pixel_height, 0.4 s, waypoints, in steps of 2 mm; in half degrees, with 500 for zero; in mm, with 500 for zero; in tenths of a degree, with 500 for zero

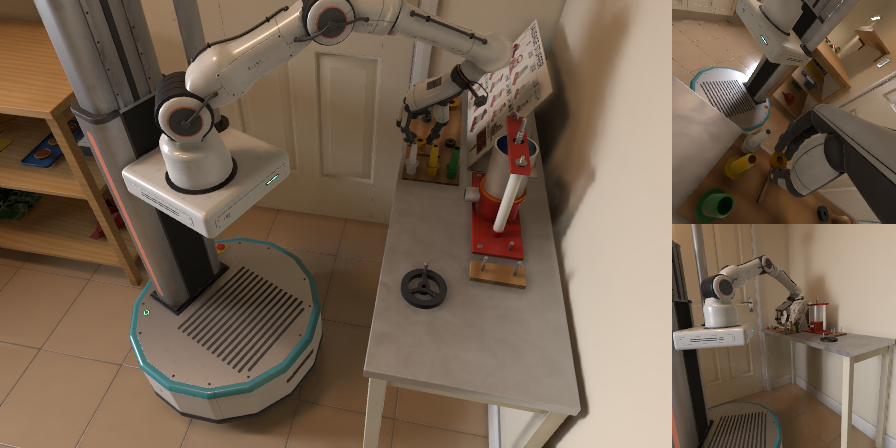R 228 773 1086, 2 99 11, -99 0 17, 25, tips 21 42 176, 34 90 178, 9 86 177, -15 61 80, -31 59 72. Base. Camera 1594, -1 71 70, 100 1 0

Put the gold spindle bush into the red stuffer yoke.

R423108460514463477486t503517496i499489497m500495498r500500500l501500500
